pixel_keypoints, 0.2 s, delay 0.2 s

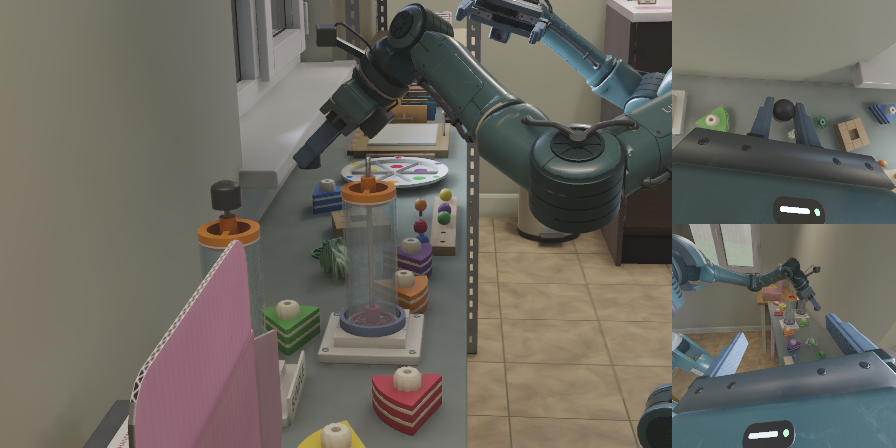R 255 -315 1466, -32 38 -87, -92 -34 19, 110. L -34 -91 1185, -64 62 45, 32 -32 89, 28. Camera 483, -4 -95 -32

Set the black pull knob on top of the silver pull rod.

R671182500 L570253419504356415496369416
